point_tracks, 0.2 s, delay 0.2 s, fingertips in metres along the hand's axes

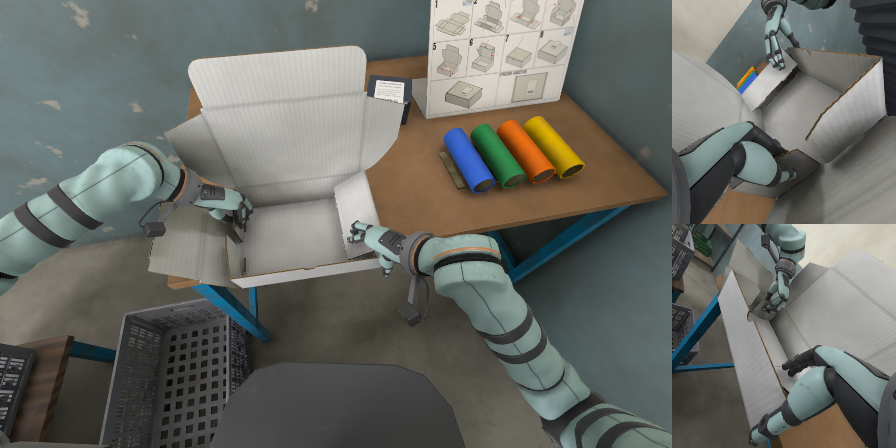R 61 56 521, -13 37 92, -68 -71 19, 77, tips 13 -6 105, 18 84 106, 4 83 105. L -201 -2 582, 1 52 85, -96 25 -14, 0, tips 11 -34 105, 18 -42 105, 4 -45 104. Base. Head 2 50. Camera 1335, 0 -53 -85
0: (387.9, 231.6, 0.410)
1: (387.2, 273.4, 0.512)
2: (350.2, 234.7, 0.530)
3 thumb: (0.013, -0.006, 0.105)
4 index: (0.018, 0.084, 0.106)
5 middle: (0.004, 0.083, 0.105)
10: (215.4, 184.8, 0.480)
11: (232.1, 223.2, 0.581)
12: (241.9, 220.7, 0.584)
13 thumb: (0.011, -0.034, 0.105)
14 index: (0.018, -0.042, 0.105)
15 middle: (0.004, -0.045, 0.104)
base: (0.000, 0.000, 0.000)
head: (0.030, 0.870)

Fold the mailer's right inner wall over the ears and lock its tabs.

0: (379.8, 224.5, 0.419)
1: (380.4, 267.9, 0.519)
2: (347.8, 227.2, 0.541)
5 middle: (0.003, 0.083, 0.105)
10: (216.7, 186.7, 0.487)
11: (232.7, 224.6, 0.588)
12: (242.5, 222.2, 0.591)
13 thumb: (0.016, -0.064, 0.089)
14 index: (0.015, -0.023, 0.095)
15 middle: (0.004, -0.038, 0.101)
